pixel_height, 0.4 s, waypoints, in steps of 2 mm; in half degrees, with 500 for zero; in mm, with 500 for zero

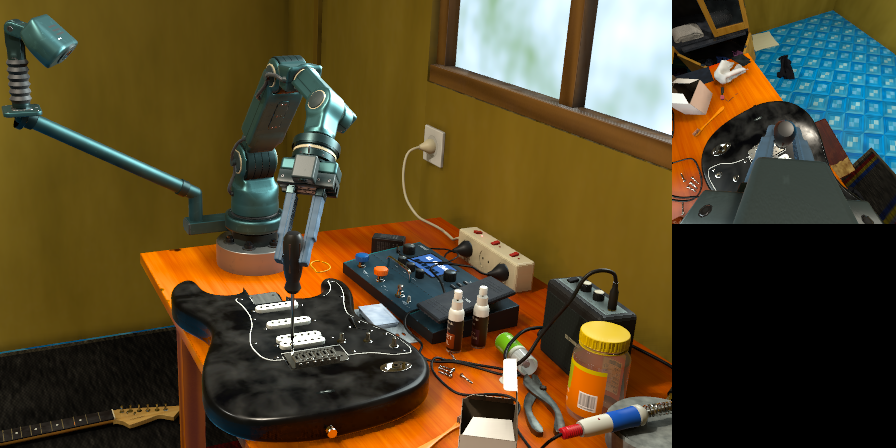R -45 438 1086, -16 75 -64, -97 -1 24, 23. Camera 1359, 1 34 94, 100 -3 0

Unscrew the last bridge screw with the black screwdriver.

R291254461499544499477
